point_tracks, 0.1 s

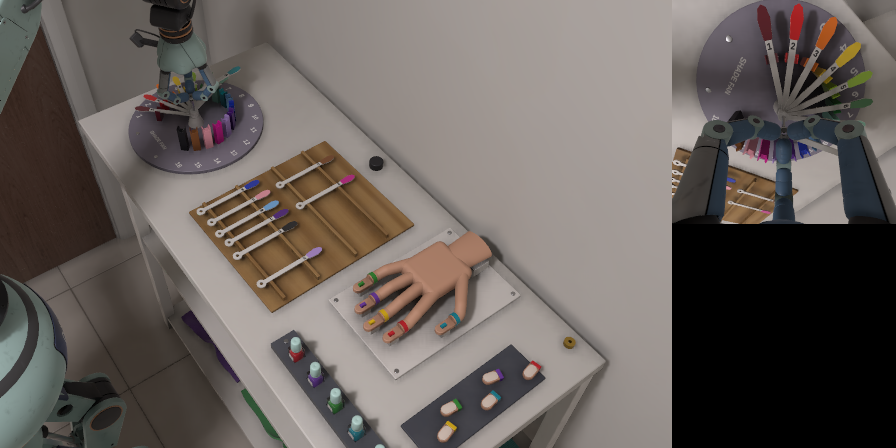R -281 -247 1439, 2 62 79, 76 -52 39, 10, tips 0 -13 133, 11 6 133, -11 6 133. Base. Camera 1829, 0 -64 -77
0: (179.1, 46.1, 1.344)
1: (183.8, 99.3, 1.433)
2: (196.6, 92.4, 1.445)
3: (0.000, -0.013, 0.133)
4: (0.011, 0.006, 0.133)
5: (-0.011, 0.006, 0.133)
base: (0.000, 0.000, 0.000)

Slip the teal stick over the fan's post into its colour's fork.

0: (179.3, 47.5, 1.347)
1: (186.2, 99.3, 1.437)
2: (194.7, 94.7, 1.445)
3: (0.000, -0.010, 0.130)
4: (0.007, 0.003, 0.130)
5: (-0.007, 0.004, 0.130)
